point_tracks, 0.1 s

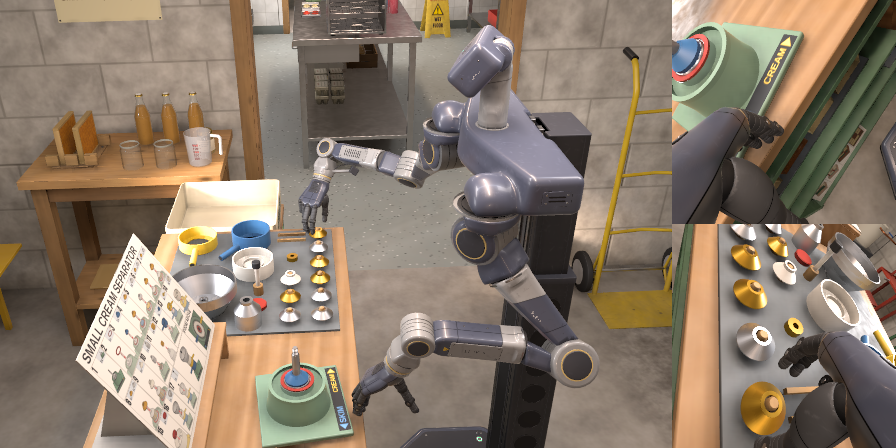R -58 0 2120, 1 88 47, -49 41 -77, 72, tips 15 3 124, 24 90 125, 6 90 125, -10 40 66, -22 39 60. L 114 394 1449, 25 87 42, 89 -4 -45, 96, tips 15 12 123, 21 -106 124, 4 -106 125, -13 -107 122, -28 -104 102. Base. Camera 1093, -2 -87 -49
0: (315.7, 188.8, 2.064)
1: (323.9, 217.2, 2.156)
2: (309.0, 229.2, 2.085)
3: (0.015, 0.003, 0.124)
4: (0.024, 0.090, 0.125)
5: (0.006, 0.090, 0.125)
6: (-0.010, 0.040, 0.066)
7: (-0.022, 0.039, 0.060)
10: (375.2, 361.3, 1.398)
11: (412.7, 407.1, 1.423)
12: (363.1, 402.6, 1.475)
13: (0.015, 0.012, 0.123)
14: (0.021, -0.106, 0.124)
15: (0.004, -0.106, 0.125)
16: (-0.013, -0.107, 0.122)
17: (-0.028, -0.104, 0.102)
base: (0.000, 0.000, 0.000)

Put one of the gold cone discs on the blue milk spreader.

0: (316.0, 195.8, 2.078)
1: (324.3, 223.5, 2.170)
2: (309.7, 235.8, 2.099)
4: (0.024, 0.091, 0.125)
10: (375.2, 361.5, 1.398)
11: (412.8, 407.3, 1.422)
12: (363.1, 402.8, 1.474)
